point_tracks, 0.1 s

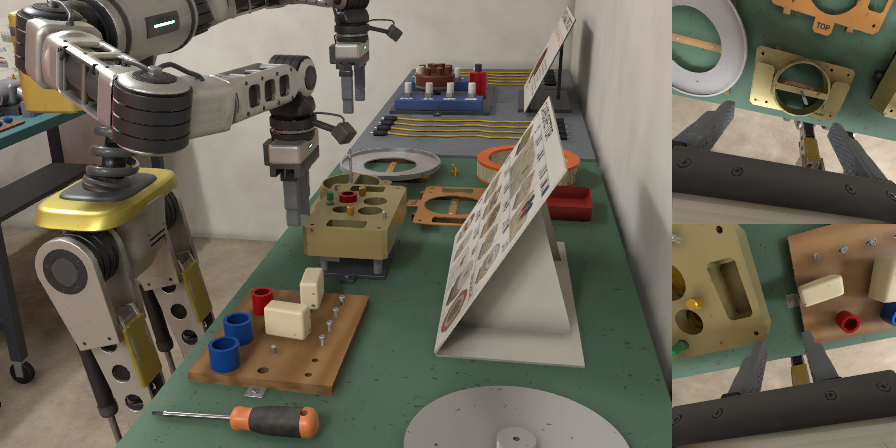R -58 -18 1163, 3 93 36, -22 36 -91, 43. L 37 -251 1536, 4 93 36, -22 36 -91, 110. Base. Camera 529, -4 -93 -36
0: (293.1, 135.4, 1.120)
1: (302.7, 204.5, 1.191)
2: (291.8, 218.4, 1.134)
10: (351.4, 39.9, 1.493)
11: (346.8, 106.8, 1.477)
12: (359.4, 93.6, 1.595)
base: (0.000, 0.000, 0.000)

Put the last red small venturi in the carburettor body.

0: (276.5, 148.4, 1.085)
1: (287.3, 218.8, 1.156)
2: (275.0, 234.0, 1.098)
10: (351.4, 39.8, 1.493)
11: (346.8, 106.9, 1.477)
12: (359.4, 93.5, 1.595)
